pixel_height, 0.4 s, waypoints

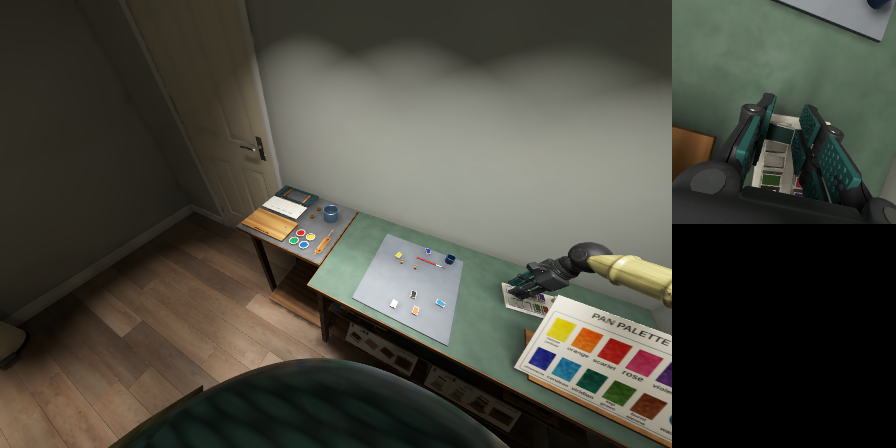R 656 727 421, -26 96 13, 46 0 89, 29. Camera 824, 0 69 72, 100 0 0

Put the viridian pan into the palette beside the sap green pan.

R532297065500486500495
